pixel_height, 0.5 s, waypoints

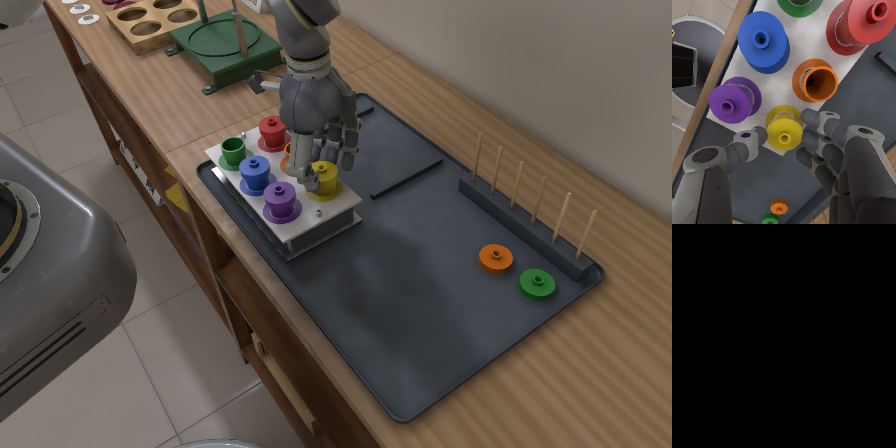R -58 583 676, 1 100 1, 43 -1 90, 45, tips 0 -34 176, 30 30 178, 0 34 178, -30 29 178. Camera 690, -4 73 68, 100 6 0

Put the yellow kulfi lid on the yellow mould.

R321166106500500500507t500496500i500507500m500502500r500507500
